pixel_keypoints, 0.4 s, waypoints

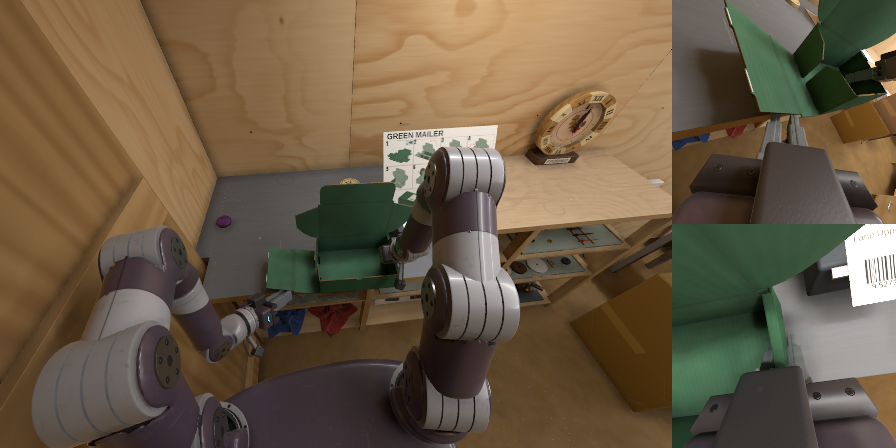R 169 113 823, -6 28 96, 99 -7 8, 13. L -148 208 738, 54 -23 81, 84 4 -54, 12. Base. Camera 1610, 0 -67 -75

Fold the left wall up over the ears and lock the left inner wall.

R562541500547551501555550500 L417621463457585458444595481 B500500500
